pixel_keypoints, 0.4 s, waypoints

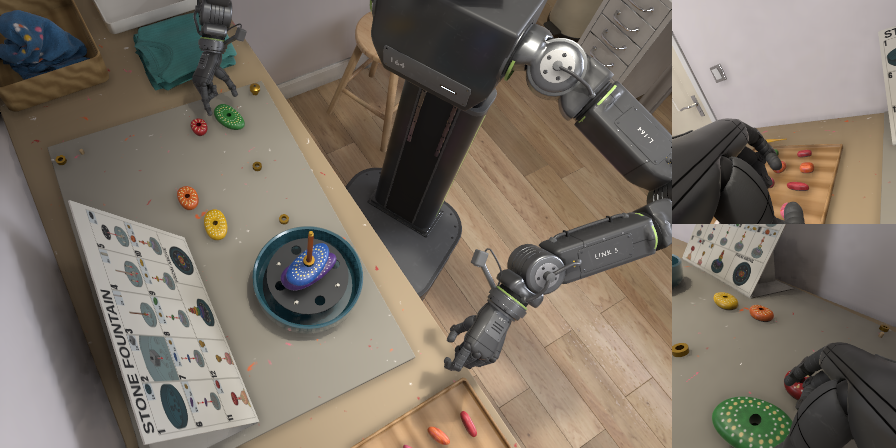R -276 -294 1284, 31 71 63, -65 64 -41, 48, tips 13 -2 104, 13 80 106, 5 37 62, -8 34 56, -18 33 50. L 186 215 896, -56 51 65, 28 -63 73, 20, tips 14 -17 91, 14 -62 91, 5 -36 62, -8 -34 55, -18 -33 50. Base. Camera 1068, 7 -47 -88

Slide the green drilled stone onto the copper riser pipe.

R367266514400321512381342515t500505501i500499499r500500500l500500500 L662648499610673502607705498t500500500i500501500m500500499r500500500l501500499 B500500500
